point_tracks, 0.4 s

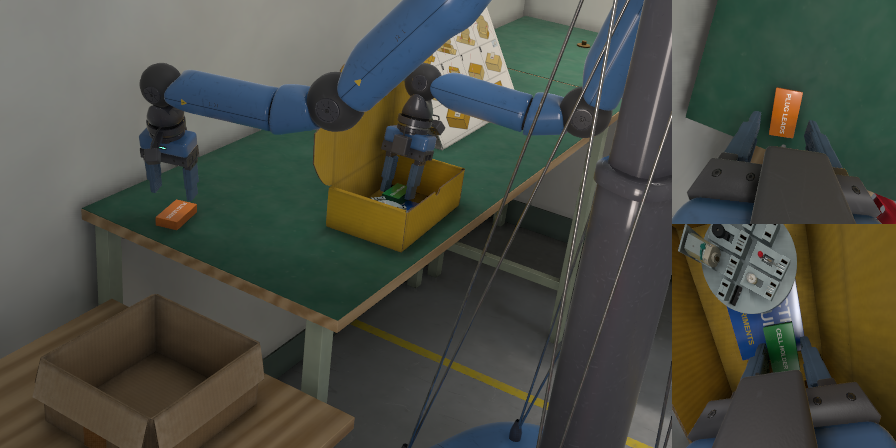R 127 -71 1991, -21 94 26, -85 -31 44, 46. L -305 -68 1831, -1 78 63, 94 22 -25, 64. Base. Camera 870, 8 -89 -46
0: (410.7, 131.5, 1.961)
1: (411.5, 193.0, 1.977)
2: (383.3, 183.7, 2.006)
10: (166.5, 133.4, 1.755)
11: (193.1, 191.5, 1.820)
12: (152.8, 182.2, 1.841)
base: (0.000, 0.000, 0.000)

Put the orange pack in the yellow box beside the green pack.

0: (414.5, 116.3, 1.943)
1: (415.2, 178.5, 1.960)
2: (386.7, 169.3, 1.988)
10: (169.0, 149.0, 1.772)
11: (195.2, 206.0, 1.837)
12: (155.3, 196.6, 1.858)
